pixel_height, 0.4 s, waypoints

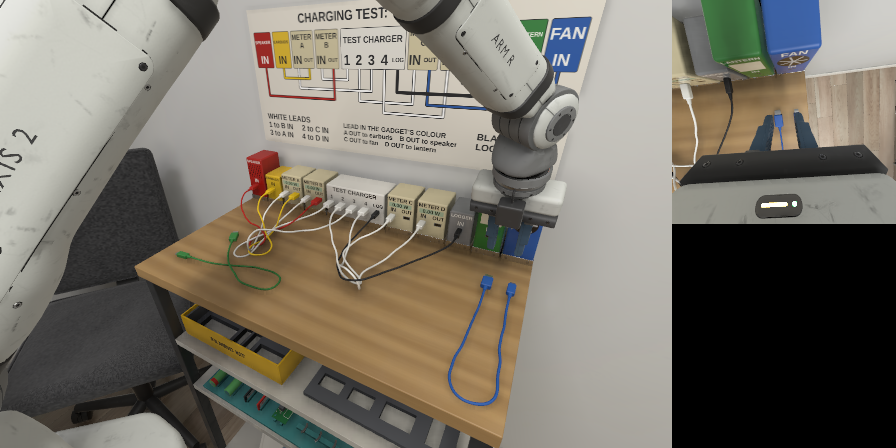R 257 317 465, 14 97 22, 84 0 -54, 30. Base. Camera 398, -2 50 87, 100 5 0

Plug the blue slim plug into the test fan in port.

R519261064500502500500 B500500500
